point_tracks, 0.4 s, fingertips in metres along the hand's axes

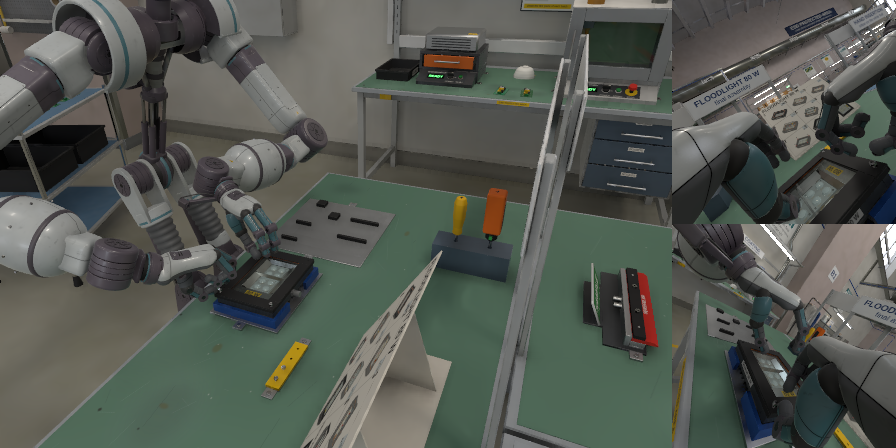R -259 146 1094, 40 67 63, 79 -60 13, 5, tips 24 40 133, 27 76 135, 9 54 93. L -179 62 1152, 43 90 7, -56 20 80, 52, tips 21 -22 153, 33 -94 155, 9 -94 154. Base. Camera 1550, -3 -86 -51
0: (190.4, 254.2, 1.018)
1: (217.1, 290.5, 1.092)
2: (225.9, 283.8, 1.095)
3 thumb: (0.024, 0.040, 0.133)
4 index: (0.027, 0.076, 0.135)
5 middle: (0.009, 0.054, 0.093)
10: (238.6, 203.8, 1.143)
11: (254.2, 251.3, 1.181)
12: (267.5, 246.5, 1.123)
13 thumb: (0.021, -0.022, 0.153)
14 index: (0.033, -0.094, 0.155)
15 middle: (0.009, -0.094, 0.154)
base: (0.000, 0.000, 0.000)

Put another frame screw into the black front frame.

0: (190.4, 253.4, 1.008)
1: (217.4, 290.0, 1.082)
2: (226.2, 283.4, 1.085)
10: (238.6, 203.9, 1.143)
11: (254.3, 251.4, 1.181)
12: (267.5, 246.5, 1.123)
13 thumb: (0.021, -0.021, 0.153)
14 index: (0.033, -0.094, 0.154)
